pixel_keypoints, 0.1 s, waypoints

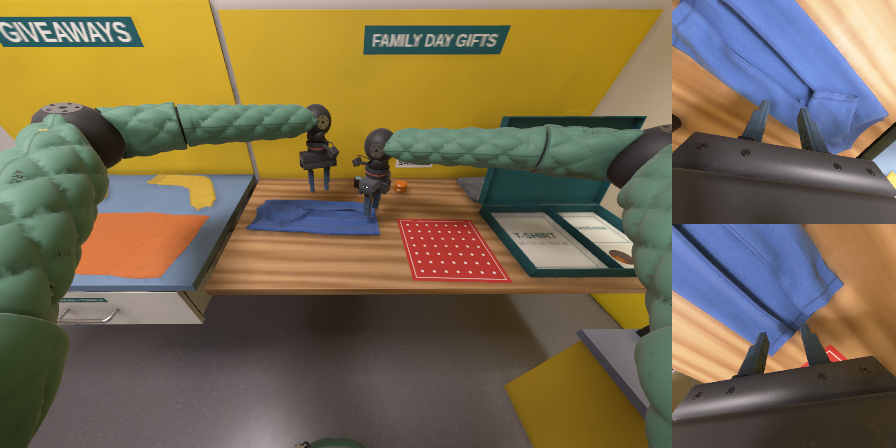R 117 -51 739, -2 78 63, 61 -49 62, 44. L -57 -125 766, 0 86 51, -92 21 -34, 40. Base. Head 0 40. Camera 502, 0 -76 -65

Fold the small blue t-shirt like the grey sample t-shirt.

R540436451529489477542479455 L494395516486449517503446512 B500501500 E503499
